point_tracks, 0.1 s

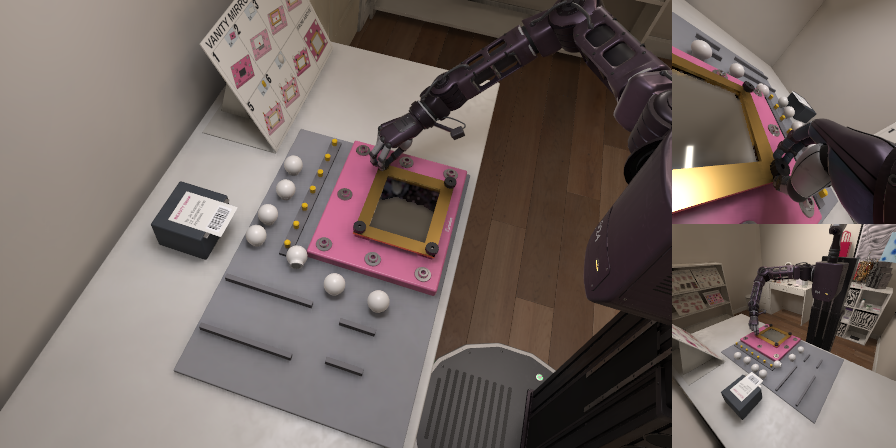R 109 -134 1173, -27 64 72, -86 18 -48, 16, tips 6 26 103, 21 52 104, 6 57 105, -8 34 49, -18 33 44. Base. Camera 943, 4 -57 -82
0: (404.7, 119.5, 1.087)
1: (391.4, 161.1, 1.182)
2: (378.0, 163.2, 1.164)
3: (0.006, 0.026, 0.103)
4: (0.021, 0.052, 0.104)
5: (0.006, 0.057, 0.105)
6: (-0.008, 0.034, 0.049)
7: (-0.018, 0.033, 0.044)
base: (0.000, 0.000, 0.000)

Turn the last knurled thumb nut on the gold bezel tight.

0: (404.7, 119.3, 1.087)
1: (388.3, 161.1, 1.178)
2: (380.2, 162.1, 1.168)
3: (0.020, 0.058, 0.087)
4: (0.017, 0.038, 0.098)
5: (0.004, 0.039, 0.096)
6: (-0.008, 0.035, 0.048)
7: (-0.018, 0.034, 0.043)
